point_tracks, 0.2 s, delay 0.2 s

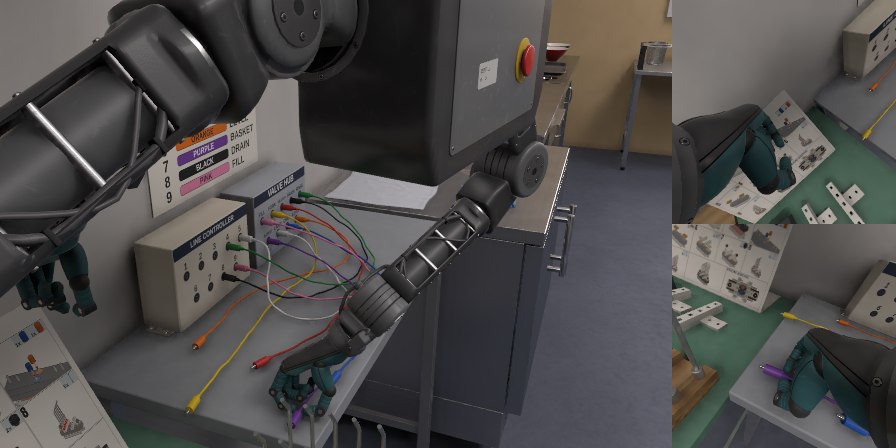R -58 307 1012, -9 99 11, -95 -12 30, 3, tips 18 34 106, 18 60 108, 6 43 74, -10 40 66. L -324 115 779, 18 95 27, 82 1 -58, 8, tips 17 -30 107, 18 -64 108, 6 -44 74, -10 -40 66. Base. Camera 672, 0 -92 -39
0: (305.5, 342.2, 0.999)
1: (305.6, 416.7, 1.008)
2: (292.1, 413.7, 1.015)
3: (0.018, 0.034, 0.106)
4: (0.018, 0.060, 0.108)
5: (0.006, 0.043, 0.074)
6: (-0.010, 0.040, 0.066)
10: (41.4, 224.2, 0.746)
11: (78.1, 317.6, 0.771)
12: (64.8, 315.4, 0.787)
13: (0.017, -0.030, 0.107)
14: (0.018, -0.064, 0.108)
15: (0.006, -0.044, 0.074)
16: (-0.010, -0.040, 0.066)
base: (0.000, 0.000, 0.000)

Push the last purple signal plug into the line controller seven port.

0: (305.5, 344.4, 1.001)
1: (304.7, 418.6, 1.010)
2: (293.1, 415.9, 1.016)
3: (0.018, 0.037, 0.104)
4: (0.018, 0.054, 0.106)
5: (0.007, 0.043, 0.074)
10: (41.5, 224.0, 0.747)
11: (78.3, 317.4, 0.771)
12: (64.8, 315.2, 0.788)
13: (0.017, -0.029, 0.107)
14: (0.017, -0.064, 0.108)
